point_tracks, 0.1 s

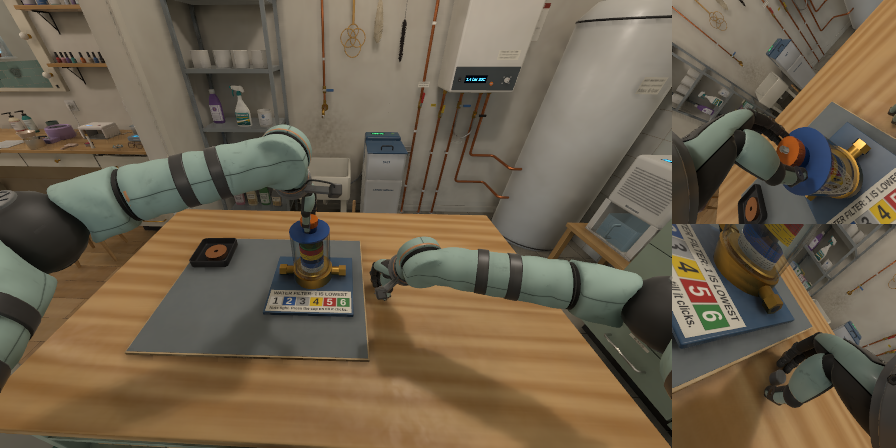R 109 160 613, 0 81 58, -32 -55 77, 29, tips 13 18 104, 18 60 105, 3 61 105. L -58 -8 544, 0 82 58, -5 58 -81, 44, tips 13 -11 105, 18 -68 105, 3 -68 105. Base. Head 1 28. Camera 499, 0 -81 -58
0: (385.3, 251.8, 0.543)
1: (384.5, 296.5, 0.594)
2: (375.2, 281.2, 0.632)
3: (0.013, 0.018, 0.104)
4: (0.018, 0.060, 0.105)
5: (0.003, 0.061, 0.105)
10: (303.9, 166.9, 0.474)
11: (305.7, 228.2, 0.518)
12: (309.9, 211.3, 0.570)
13: (0.013, -0.011, 0.105)
14: (0.018, -0.068, 0.105)
15: (0.003, -0.068, 0.105)
base: (0.000, 0.000, 0.000)
head: (0.024, 0.495)

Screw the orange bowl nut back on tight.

0: (385.4, 251.7, 0.543)
1: (384.6, 296.6, 0.593)
2: (375.2, 281.2, 0.632)
5: (0.003, 0.060, 0.105)
10: (304.0, 166.3, 0.475)
11: (313.2, 226.9, 0.520)
12: (303.4, 211.5, 0.568)
13: (0.013, -0.010, 0.104)
14: (0.018, -0.068, 0.106)
